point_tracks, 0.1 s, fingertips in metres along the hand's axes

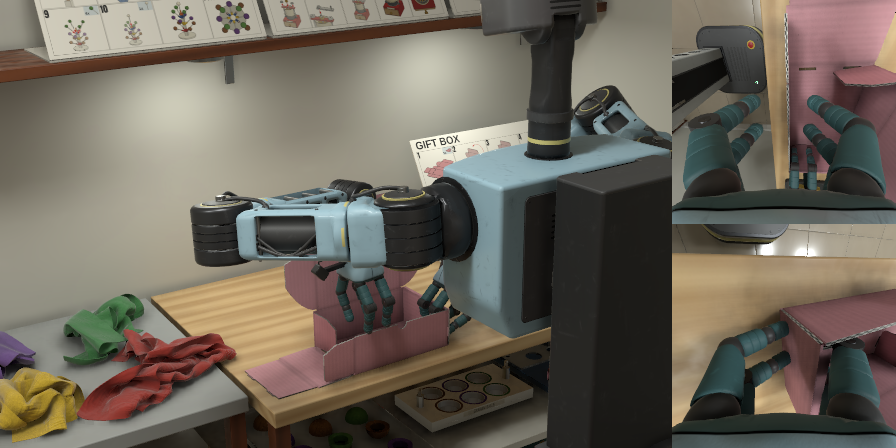R 202 200 1884, -29 95 14, -82 -17 -55, 2, tips 18 -1 125, 19 17 130, -19 19 130, -19 1 123. L 55 165 1733, 14 94 33, -49 -22 84, 48, tips 18 32 131, 19 -32 131, -19 -33 131, -19 31 131. Base. Camera 827, -3 -95 -32
0: (459.1, 268.3, 1.867)
1: (444.2, 327.4, 1.890)
2: (435.5, 326.1, 1.878)
3 thumb: (0.018, -0.001, 0.125)
4 index: (0.019, 0.017, 0.130)
5 middle: (-0.019, 0.019, 0.130)
6 ring: (-0.019, 0.001, 0.123)
10: (357.2, 253.5, 1.694)
11: (356.3, 310.4, 1.761)
12: (376.2, 321.8, 1.704)
13 thumb: (0.018, 0.032, 0.131)
14 index: (0.019, -0.032, 0.131)
15 middle: (-0.019, -0.033, 0.131)
16 ring: (-0.019, 0.031, 0.131)
base: (0.000, 0.000, 0.000)

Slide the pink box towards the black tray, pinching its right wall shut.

0: (473.2, 264.3, 1.889)
1: (458.8, 322.9, 1.911)
2: (451.0, 321.8, 1.900)
3 thumb: (0.019, 0.010, 0.118)
4 index: (0.019, -0.018, 0.108)
5 middle: (-0.019, -0.019, 0.108)
6 ring: (-0.019, 0.023, 0.109)
10: (347.8, 266.5, 1.664)
11: (358.8, 316.9, 1.744)
12: (379.2, 329.6, 1.687)
13 thumb: (0.018, 0.031, 0.131)
16 ring: (-0.019, 0.032, 0.130)
